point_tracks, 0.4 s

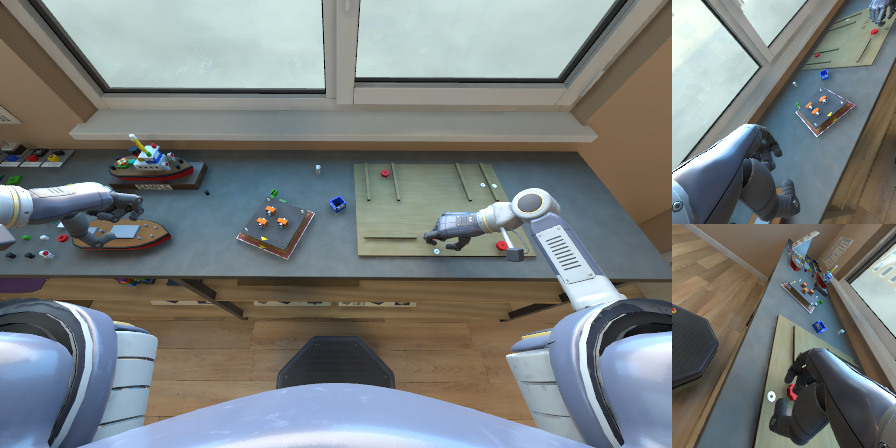R 296 63 666, -2 53 85, -96 -23 13, 13, tips 18 28 106, 18 67 107, 6 43 74, -10 40 66, -22 39 60. L -419 10 466, 1 54 84, -48 74 -47, 21, tips 17 -22 107, 17 -72 108, 6 -43 74, -10 -40 66, -21 -39 60. Base. Head 0 57. Camera 631, 0 -54 -84
0: (458.5, 222.5, 0.564)
1: (444.8, 246.4, 0.664)
2: (433.1, 243.6, 0.668)
3: (0.018, 0.028, 0.106)
4: (0.018, 0.067, 0.107)
5: (0.006, 0.043, 0.074)
6: (-0.010, 0.040, 0.066)
7: (-0.022, 0.039, 0.060)
10: (66.3, 188.3, 0.365)
11: (115.5, 236.0, 0.457)
12: (133.9, 220.8, 0.476)
13: (0.017, -0.022, 0.107)
14: (0.017, -0.072, 0.108)
15: (0.006, -0.043, 0.074)
16: (-0.010, -0.040, 0.066)
17: (-0.021, -0.039, 0.060)
base: (0.000, 0.000, 0.000)
head: (0.000, 1.000)

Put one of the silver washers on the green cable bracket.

0: (456.3, 226.1, 0.576)
1: (442.9, 249.1, 0.675)
2: (431.5, 246.3, 0.679)
7: (-0.021, 0.039, 0.060)
10: (66.2, 188.3, 0.365)
11: (115.4, 236.1, 0.457)
12: (133.9, 220.8, 0.476)
15: (0.006, -0.043, 0.075)
16: (-0.010, -0.041, 0.067)
17: (-0.021, -0.038, 0.059)
base: (0.000, 0.000, 0.001)
